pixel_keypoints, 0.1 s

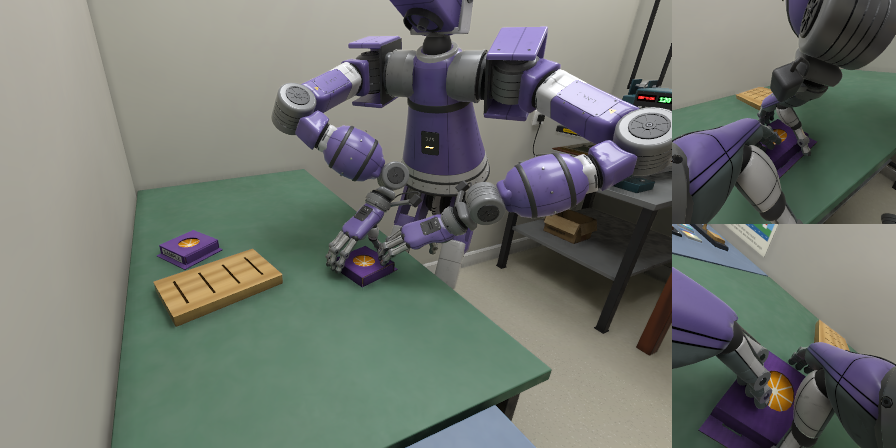R 58 92 900, -3 91 41, -78 23 -57, 96, tips 15 -25 115, 21 119 116, 4 119 117, -13 120 114. L 172 69 890, -14 62 77, 98 -2 20, 96, tips 15 19 119, 21 -112 120, 4 -113 121, -13 -114 118. Base. Camera 491, 0 -90 -44

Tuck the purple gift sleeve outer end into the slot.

R526483497t500500500i500500499m500500499r500500500 L586494498591537499547541499t500501500i500500500m500500500r497500500 B500500500
